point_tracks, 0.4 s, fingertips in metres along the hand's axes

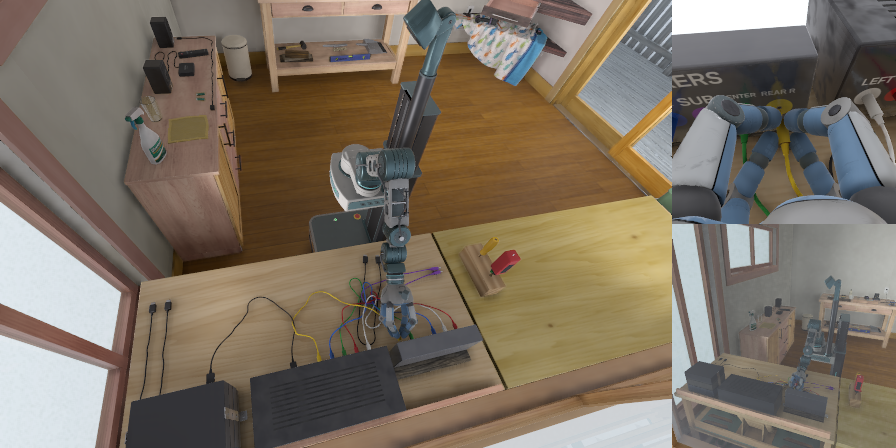R 204 354 992, 5 99 -9, -77 10 62, 18, tips 0 -17 156, 13 0 155, 0 20 156, -20 0 156. Base. Camera 1083, 7 -57 -82
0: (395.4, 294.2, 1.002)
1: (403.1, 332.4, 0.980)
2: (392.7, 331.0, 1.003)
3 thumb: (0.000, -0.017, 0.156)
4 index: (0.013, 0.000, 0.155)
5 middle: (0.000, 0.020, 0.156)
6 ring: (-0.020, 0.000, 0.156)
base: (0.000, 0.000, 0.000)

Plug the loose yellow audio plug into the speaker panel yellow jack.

0: (395.4, 295.0, 1.003)
1: (401.0, 332.9, 0.985)
2: (394.8, 332.0, 0.999)
5 middle: (0.000, 0.015, 0.155)
6 ring: (-0.015, 0.000, 0.154)
